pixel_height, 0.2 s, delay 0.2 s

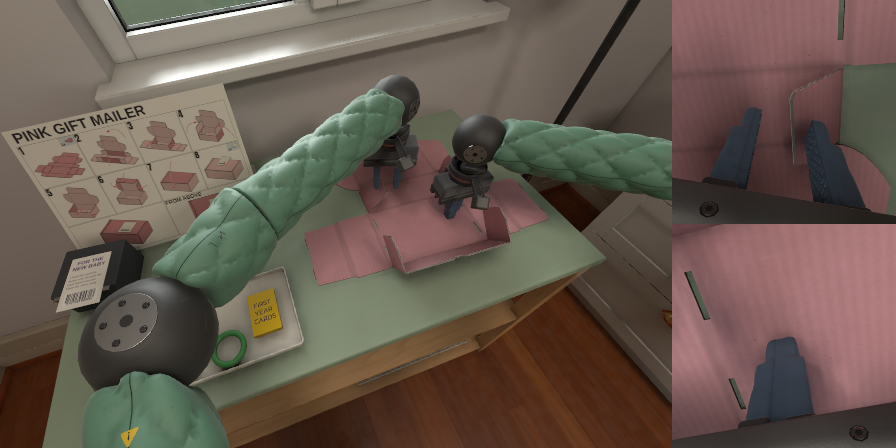R 235 564 440, 0 100 0, -96 0 -28, 0. L 88 515 499, 0 100 0, -100 0 2, 34. Base. Camera 579, -5 80 60, 100 6 0

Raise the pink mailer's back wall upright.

R448214008500500500500 L381174097500555500540 B500500500
